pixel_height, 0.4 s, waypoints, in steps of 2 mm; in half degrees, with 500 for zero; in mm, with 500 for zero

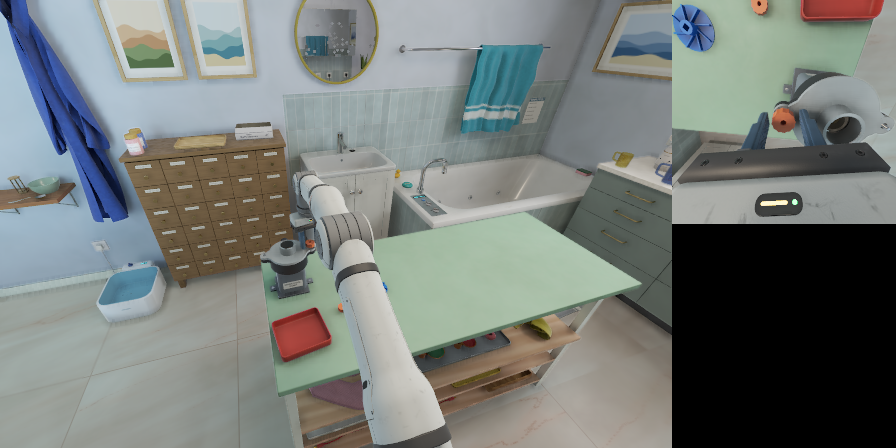R -89 599 783, 0 100 -1, -88 0 -48, 42. Camera 1598, 0 55 83, 100 0 0

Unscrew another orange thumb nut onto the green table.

R309242500500500500462
